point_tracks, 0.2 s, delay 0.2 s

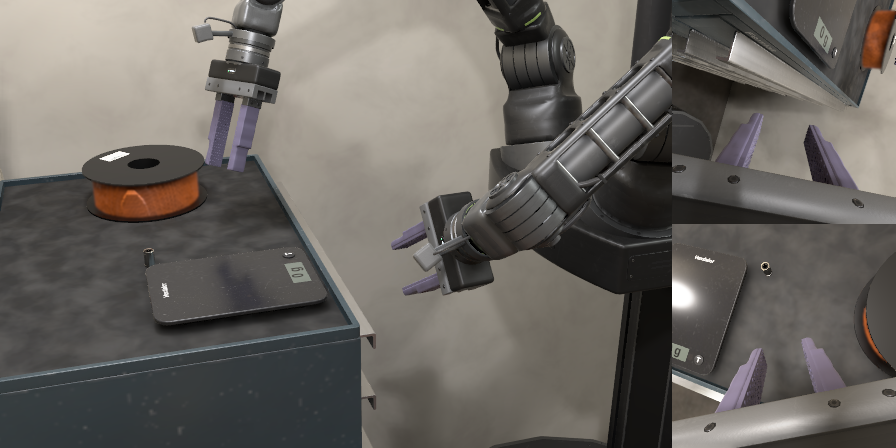R -164 -94 1359, -22 97 6, -70 -20 68, 42. L 95 54 1185, -40 26 88, -23 -96 18, 50. Camera 665, -2 -92 -39
0: (241.7, 80.1, 1.351)
1: (237.8, 162.8, 1.337)
2: (211.7, 156.4, 1.380)
10: (455.7, 242.1, 1.079)
11: (401.4, 238.9, 1.191)
12: (414.7, 290.7, 1.179)

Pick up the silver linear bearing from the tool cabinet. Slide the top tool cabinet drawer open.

0: (204.6, 113.2, 1.333)
1: (197.8, 195.5, 1.305)
2: (166.7, 189.0, 1.340)
10: (457.3, 318.7, 1.087)
11: (396.7, 282.3, 1.187)
12: (404.0, 334.3, 1.194)
